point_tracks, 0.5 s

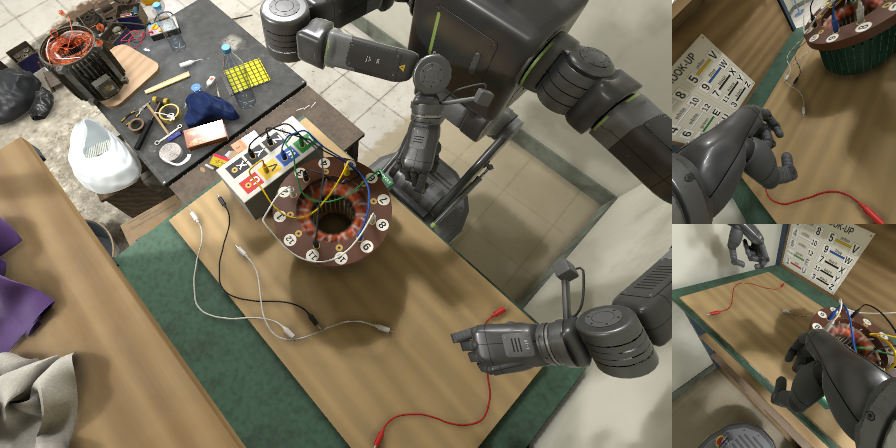R 207 -96 755, 33 48 81, -47 83 -31, 14, tips 17 26 106, 17 67 107, 7 43 74, -10 41 66, -21 39 60. L 260 211 632, -1 32 95, 100 -8 4, 14, tips 17 -26 106, 18 -68 108, 6 -44 75, -10 -40 66, -21 -39 60. Base. Camera 832, -2 -37 -93
0: (421.7, 143.6, 0.657)
1: (431.0, 174.0, 0.760)
2: (425.2, 186.1, 0.749)
3: (0.017, 0.026, 0.106)
4: (0.017, 0.067, 0.107)
5: (0.007, 0.043, 0.074)
6: (-0.010, 0.041, 0.066)
7: (-0.021, 0.039, 0.060)
10: (506.4, 335.5, 0.519)
11: (483.8, 335.3, 0.633)
12: (465.7, 337.1, 0.631)
13: (0.017, -0.026, 0.106)
14: (0.018, -0.068, 0.108)
15: (0.006, -0.044, 0.075)
16: (-0.010, -0.040, 0.066)
17: (-0.021, -0.039, 0.060)
base: (0.000, 0.000, 0.000)

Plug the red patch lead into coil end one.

0: (422.9, 146.4, 0.660)
1: (432.1, 176.4, 0.763)
2: (426.3, 188.4, 0.752)
5: (0.007, 0.043, 0.073)
10: (530.1, 377.4, 0.559)
11: (507.6, 373.3, 0.671)
12: (490.1, 374.1, 0.671)
